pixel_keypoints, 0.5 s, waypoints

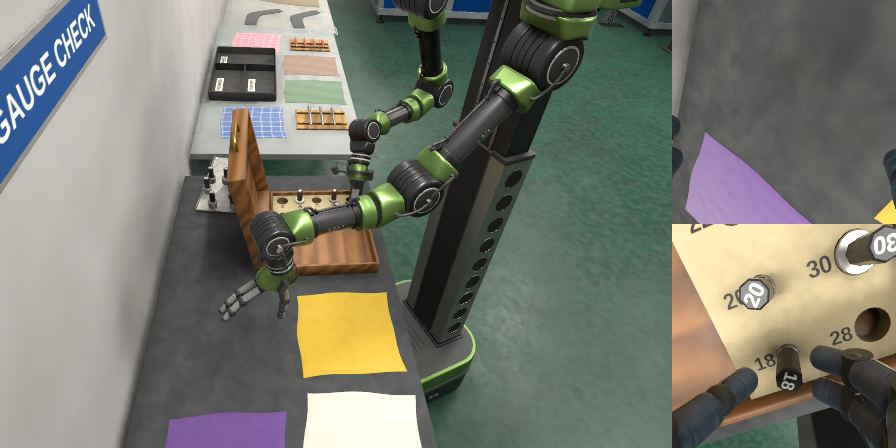R 59 -66 1503, -8 75 66, 14 -65 75, 34, tips 0 -26 145, 12 25 146, -12 25 146. L -187 204 1078, -49 77 40, 75 14 65, 126, tips 0 75 145, 12 -74 147, -12 -74 147. Base. Camera 1015, 7 -75 -66

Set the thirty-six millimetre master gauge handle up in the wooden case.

R500395496495451493500434498t500499500i500500500m500501500 L441574500 B500500500
